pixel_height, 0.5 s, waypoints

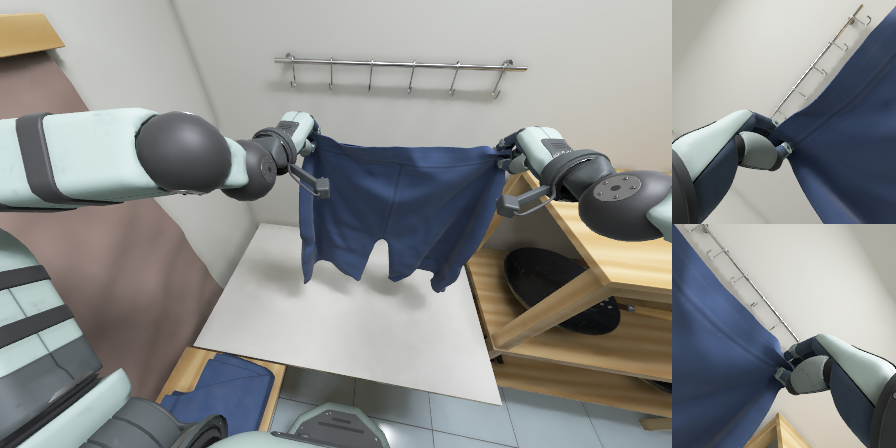R 294 212 360, 5 73 68, 4 -68 73, 0, tips 14 42 101, 19 52 106, 2 51 106, -10 43 103. L -46 209 409, 17 73 66, -19 68 -71, 0, tips 14 -44 99, 20 -51 105, 5 -48 105, -10 -43 102. Base. Head 9 46. Camera 790, 0 72 70, 100 0 0

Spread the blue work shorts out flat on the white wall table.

R499161579500500500500t505529479i498472486m502485492r500500500 L311146582500500500500t504476483i495525487m499512493r500499500 B500500500 E498503
